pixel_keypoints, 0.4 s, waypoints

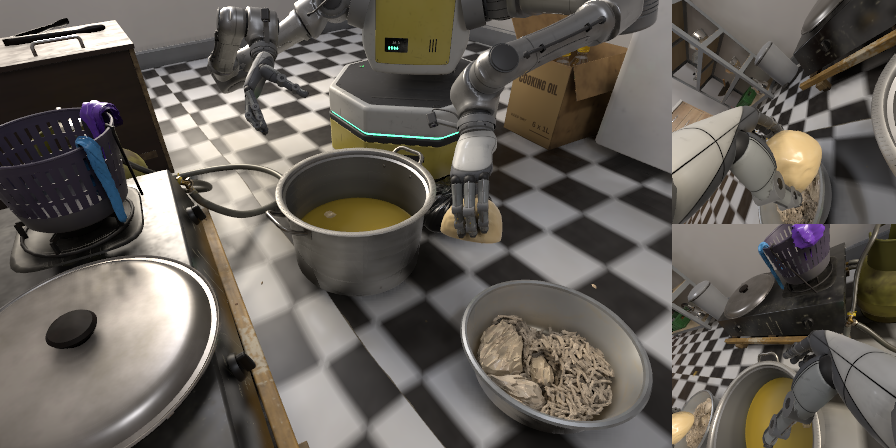R -121 -263 960, 68 72 -16, -73 67 -12, 104, tips 9 -10 133, 25 112 135, 7 113 135, -11 113 131. L 245 -15 768, 23 89 39, 38 -45 80, 82, tips 11 -4 134, 26 -103 136, 7 -102 135, -11 -97 131. Camera 742, -5 -79 -61

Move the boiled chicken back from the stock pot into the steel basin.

R412274500466301500426352500 L699465449707555417700582426t503466497i498520501m499511500r500504500
